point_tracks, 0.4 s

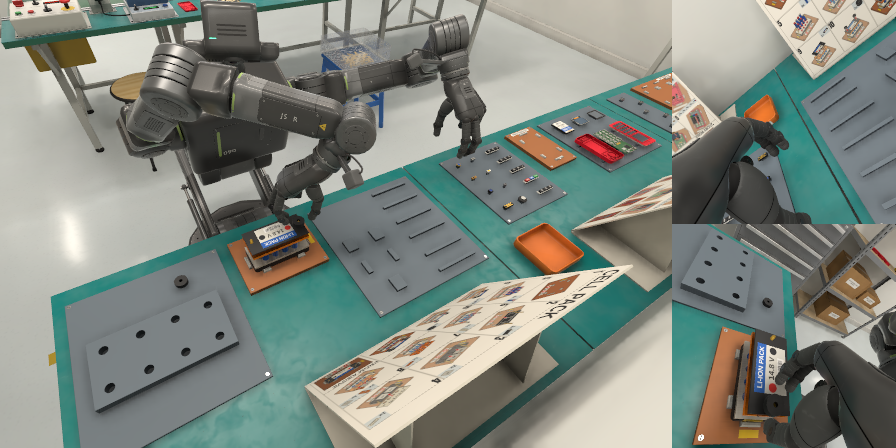R -77 -17 734, -5 66 75, -99 6 -12, 38, tips 15 20 124, 24 73 125, 7 73 125, -10 40 64, -22 40 58. L 267 -193 842, -5 66 75, -51 -66 55, 74, tips 15 -2 124, 24 -91 126, 7 -91 125, -10 -40 66, -21 -39 59. Base. Camera 639, 5 -66 -75
0: (295.3, 169.6, 0.644)
1: (311.5, 214.0, 0.738)
2: (283.0, 215.8, 0.731)
3: (0.015, 0.020, 0.124)
4: (0.024, 0.073, 0.125)
5: (0.007, 0.073, 0.125)
6: (-0.010, 0.040, 0.064)
7: (-0.022, 0.040, 0.058)
10: (466.0, 92.8, 0.753)
11: (436.0, 130.2, 0.868)
12: (463.4, 151.6, 0.817)
13: (0.015, -0.002, 0.124)
14: (0.024, -0.091, 0.126)
15: (0.007, -0.091, 0.125)
16: (-0.010, -0.040, 0.066)
17: (-0.021, -0.039, 0.059)
base: (0.000, 0.000, 0.000)

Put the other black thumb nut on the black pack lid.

0: (294.8, 169.8, 0.643)
1: (307.4, 207.9, 0.747)
2: (286.5, 222.7, 0.718)
4: (0.024, 0.074, 0.125)
6: (-0.010, 0.040, 0.066)
7: (-0.021, 0.039, 0.060)
10: (466.0, 92.9, 0.752)
11: (436.1, 130.4, 0.867)
12: (463.4, 151.8, 0.816)
15: (0.006, -0.090, 0.125)
